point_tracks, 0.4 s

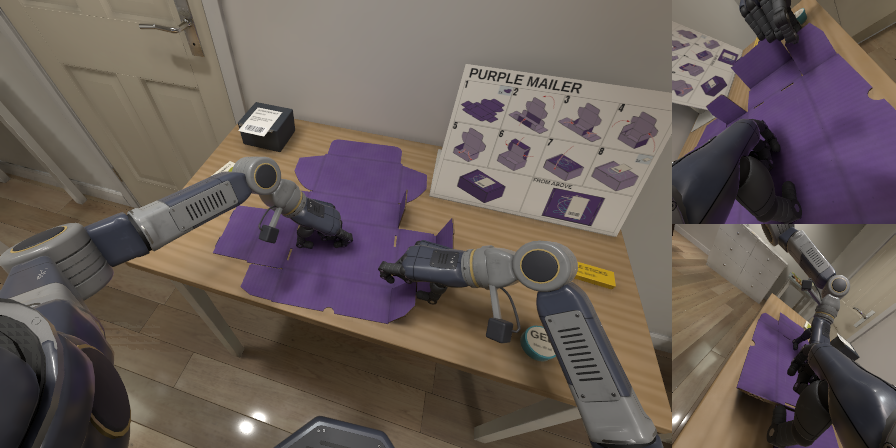R 124 120 605, -24 51 82, -89 -46 2, 27, tips 16 18 106, 16 77 107, 6 44 74, -10 40 66, -22 39 59. L -28 53 733, -1 61 79, -100 0 -1, 27, tips 16 -18 106, 16 -76 106, 6 -43 73, -10 -41 64, -21 -39 59. Base. Head 12 52. Camera 1386, 0 -62 -79
0: (434.1, 261.1, 0.506)
1: (413.7, 294.3, 0.604)
2: (390.7, 282.4, 0.605)
3: (0.016, 0.018, 0.106)
4: (0.016, 0.077, 0.107)
5: (0.006, 0.044, 0.074)
6: (-0.010, 0.040, 0.066)
7: (-0.022, 0.039, 0.059)
10: (321.1, 212.5, 0.638)
11: (312.1, 246.8, 0.732)
12: (333.0, 246.8, 0.733)
13: (0.016, -0.018, 0.106)
14: (0.016, -0.076, 0.106)
15: (0.006, -0.043, 0.073)
16: (-0.010, -0.041, 0.064)
17: (-0.021, -0.039, 0.059)
base: (0.000, 0.000, 0.000)
head: (0.210, 0.906)

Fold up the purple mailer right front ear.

0: (390.0, 252.6, 0.516)
1: (380.7, 288.4, 0.612)
2: (357.9, 277.5, 0.616)
3: (0.017, 0.018, 0.106)
5: (0.007, 0.044, 0.075)
7: (-0.021, 0.039, 0.060)
10: (321.0, 217.1, 0.649)
11: (312.2, 250.7, 0.743)
12: (333.3, 250.7, 0.743)
13: (0.016, -0.017, 0.107)
14: (0.016, -0.077, 0.107)
